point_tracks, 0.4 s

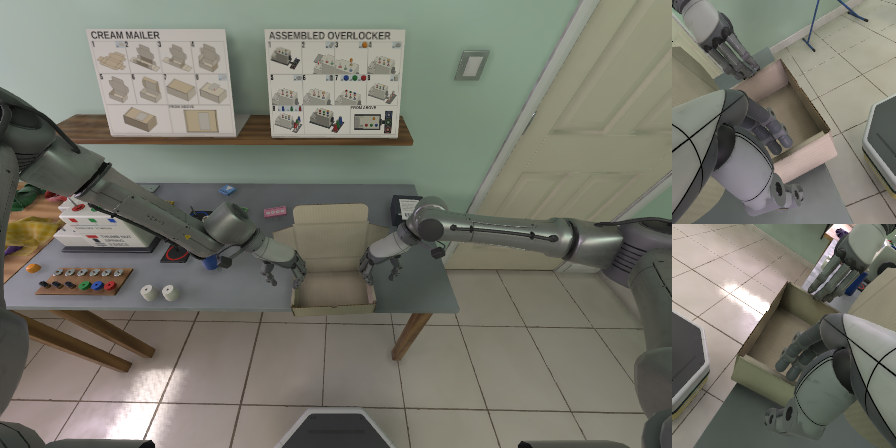R 129 155 675, 6 78 62, -100 7 0, 43, tips 14 21 134, 25 81 135, 6 79 137, -11 81 131. L -145 165 666, -3 78 62, -100 1 -6, 45, tips 14 -21 134, 25 -81 135, 6 -84 139, -11 -82 131. Base. Head 0 46. Camera 1447, 0 -69 -72
0: (383.1, 246.8, 0.601)
1: (391.2, 276.5, 0.675)
2: (369.1, 278.0, 0.675)
3: (0.014, 0.021, 0.134)
4: (0.025, 0.081, 0.135)
5: (0.006, 0.079, 0.137)
6: (-0.011, 0.081, 0.131)
10: (278.7, 251.3, 0.591)
11: (271.9, 281.9, 0.664)
12: (295.2, 281.4, 0.668)
13: (0.014, -0.021, 0.134)
14: (0.025, -0.081, 0.135)
15: (0.006, -0.084, 0.139)
16: (-0.011, -0.082, 0.131)
base: (0.000, 0.000, 0.000)
head: (0.002, 0.801)

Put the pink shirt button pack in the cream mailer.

0: (424.4, 219.3, 0.550)
1: (429.8, 257.8, 0.617)
2: (398.3, 250.2, 0.639)
3: (0.013, 0.013, 0.134)
4: (0.025, 0.089, 0.135)
5: (0.006, 0.090, 0.136)
6: (-0.011, 0.090, 0.131)
10: (248.5, 243.8, 0.548)
11: (243.4, 281.5, 0.613)
12: (274.3, 268.4, 0.644)
13: (0.013, -0.012, 0.134)
14: (0.025, -0.090, 0.135)
15: (0.006, -0.091, 0.136)
16: (-0.011, -0.091, 0.131)
base: (0.001, 0.000, 0.000)
